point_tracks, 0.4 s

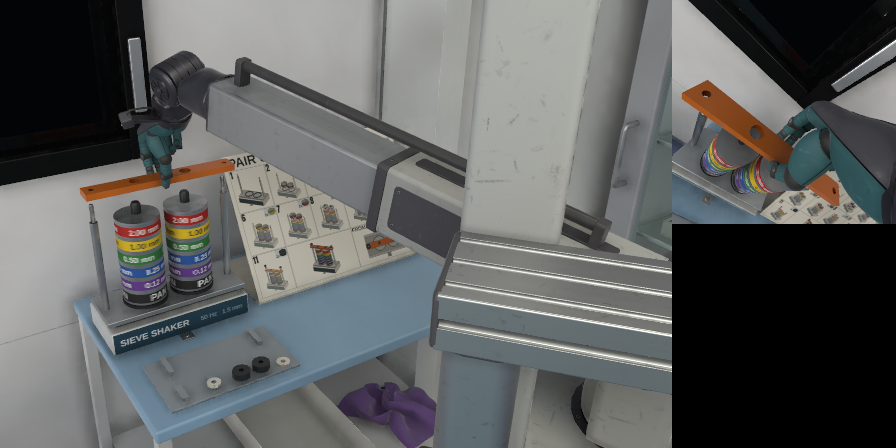R -309 -85 1301, 2 88 48, -55 -39 74, 28, tips 15 24 122, 24 67 123, 6 67 123, -8 28 64, -17 31 56. Base. Camera 814, 2 -89 -45
0: (149.4, 109.7, 1.244)
1: (164.0, 179.5, 1.283)
2: (153.9, 170.2, 1.319)
3: (0.015, 0.024, 0.122)
4: (0.024, 0.067, 0.123)
5: (0.006, 0.067, 0.123)
6: (-0.008, 0.028, 0.064)
7: (-0.017, 0.031, 0.056)
base: (0.000, 0.000, 0.000)

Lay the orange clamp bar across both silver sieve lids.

0: (148.3, 109.7, 1.249)
1: (161.2, 177.7, 1.294)
2: (154.1, 171.2, 1.319)
3: (0.018, 0.053, 0.110)
4: (0.021, 0.051, 0.119)
5: (0.006, 0.052, 0.117)
6: (-0.008, 0.028, 0.062)
7: (-0.017, 0.031, 0.057)
